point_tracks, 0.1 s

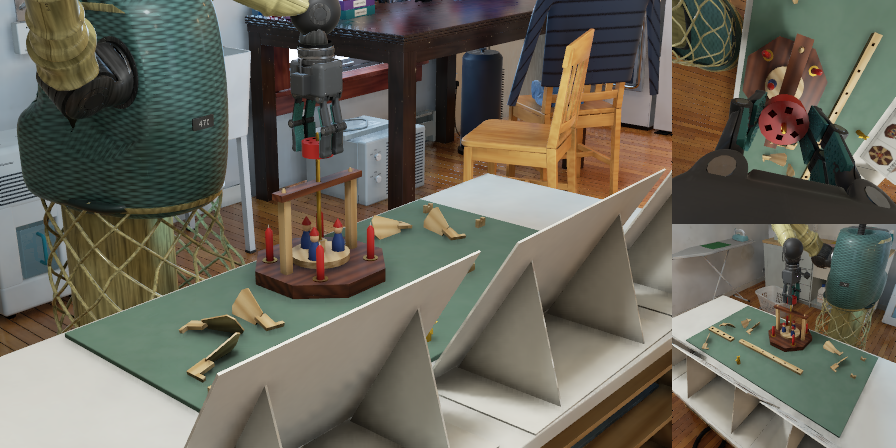R -33 -144 1705, 1 94 34, 73 23 -65, 54. Base. Camera 702, -2 -94 -34
0: (315.3, 74.9, 1.664)
1: (301.9, 138.3, 1.730)
2: (331.7, 145.5, 1.681)
base: (0.000, 0.000, 0.000)

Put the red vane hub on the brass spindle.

0: (314.7, 77.0, 1.667)
1: (303.4, 140.8, 1.729)
2: (329.7, 147.0, 1.686)
